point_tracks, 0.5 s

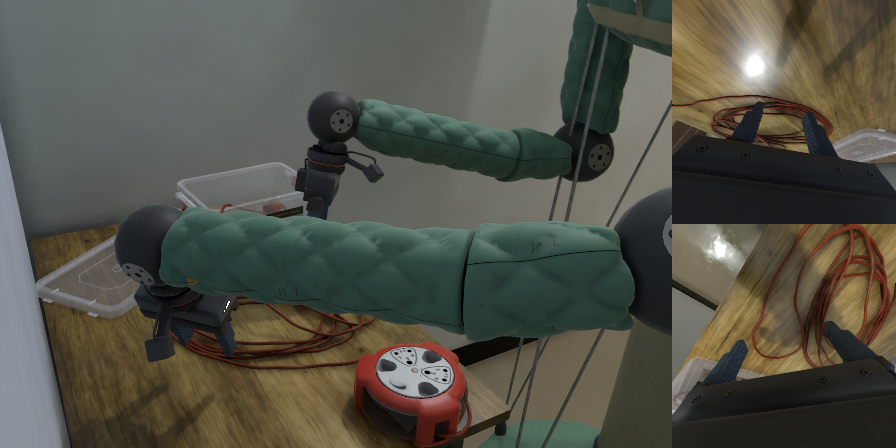R -38 22 1055, -17 95 27, -11 25 -96, 109. L -173 156 812, 9 64 76, -95 -17 26, 55. Camera 1326, 3 -90 -44
0: (324.6, 168.4, 1.022)
1: (318.4, 225.9, 1.116)
2: (307.9, 246.3, 0.993)
10: (180.2, 289.3, 0.720)
11: (180.9, 333.0, 0.821)
12: (231.1, 345.5, 0.802)

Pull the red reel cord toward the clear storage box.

0: (322.0, 197.3, 1.033)
1: (330.1, 254.9, 1.122)
2: (296.1, 272.9, 1.008)
10: (180.1, 310.7, 0.752)
11: (183.8, 352.8, 0.851)
12: (227.4, 363.8, 0.832)
